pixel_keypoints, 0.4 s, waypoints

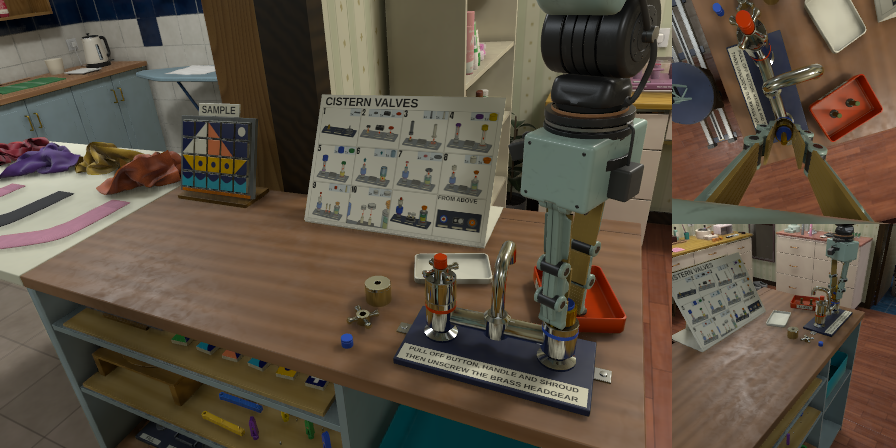R 303 103 666, 10 88 46, 79 -35 50, 32. Camera 1399, -10 -88 -46

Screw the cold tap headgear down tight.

R736496500709616522741613478
